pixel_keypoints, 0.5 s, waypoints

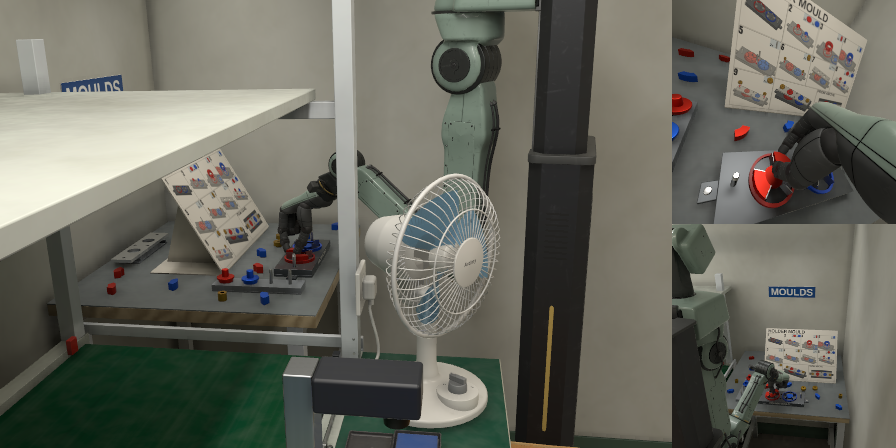R -109 58 1718, -14 98 15, -74 -20 64, 4, tips 20 40 148, 22 74 150, 8 54 76, -13 52 67. Base. Camera 1371, -3 -96 -27

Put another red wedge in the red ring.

R458457494458530494448525496t500495501i500503500m500499504r500498504
